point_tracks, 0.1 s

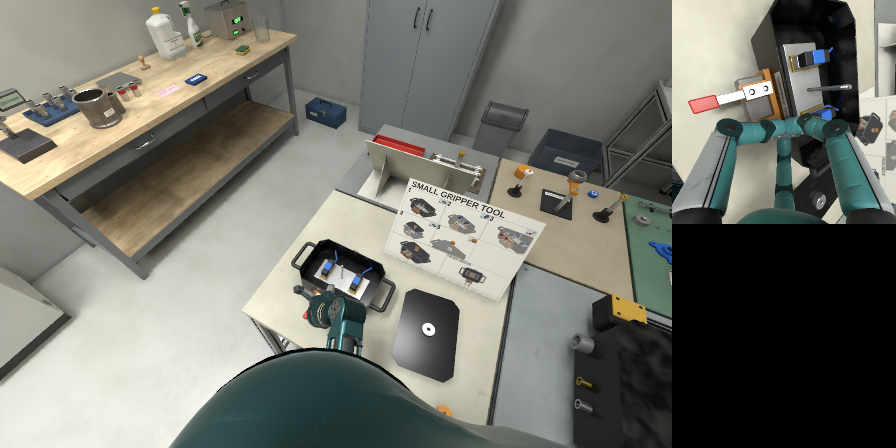R -16 233 850, 10 3 99, 92 -39 -8, 8, tips 0 -6 144, 7 4 145, -20 11 151. Base. Head -12 52. Camera 913, 0 -62 -79
0: (324.4, 310.3, 0.730)
1: (325.6, 301.0, 0.851)
2: (333.9, 297.6, 0.849)
3: (0.000, -0.006, 0.144)
4: (0.007, 0.004, 0.145)
5: (-0.020, 0.011, 0.151)
base: (0.000, 0.000, 0.000)
head: (-0.210, 0.907)

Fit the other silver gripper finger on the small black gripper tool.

0: (325.4, 311.6, 0.731)
1: (324.7, 302.4, 0.852)
2: (334.0, 298.2, 0.850)
3: (0.000, 0.004, 0.137)
4: (-0.014, -0.008, 0.127)
5: (0.018, -0.010, 0.122)
head: (-0.213, 0.909)
